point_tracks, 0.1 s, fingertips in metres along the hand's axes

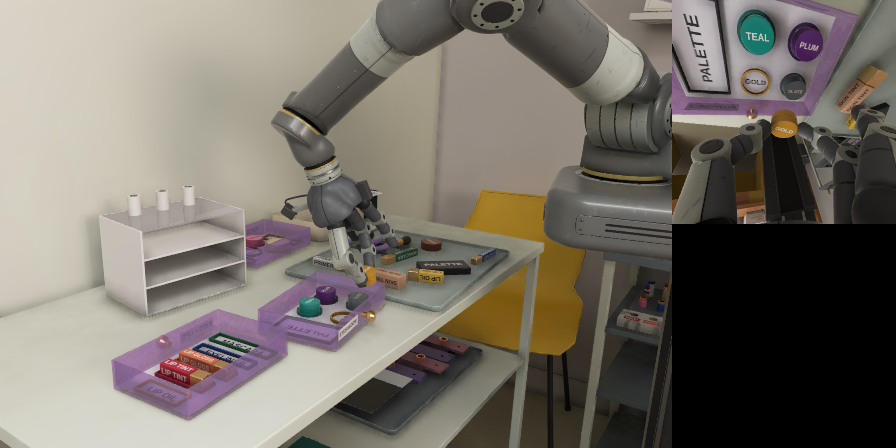R 49 75 1102, 37 87 32, 30 -44 85, 33, tips 0 -29 176, 30 96 176, 0 28 178, -30 96 176. Base. Camera 460, 1 -96 -26
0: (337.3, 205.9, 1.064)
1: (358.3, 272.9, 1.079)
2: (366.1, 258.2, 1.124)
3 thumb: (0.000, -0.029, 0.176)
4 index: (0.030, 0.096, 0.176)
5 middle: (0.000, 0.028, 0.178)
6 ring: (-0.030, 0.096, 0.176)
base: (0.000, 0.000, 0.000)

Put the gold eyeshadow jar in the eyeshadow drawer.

0: (320.9, 212.8, 1.034)
1: (344.5, 277.5, 1.065)
2: (347.2, 265.8, 1.099)
3 thumb: (0.000, -0.021, 0.174)
4 index: (0.030, 0.095, 0.176)
5 middle: (0.000, 0.016, 0.175)
6 ring: (-0.030, 0.095, 0.176)
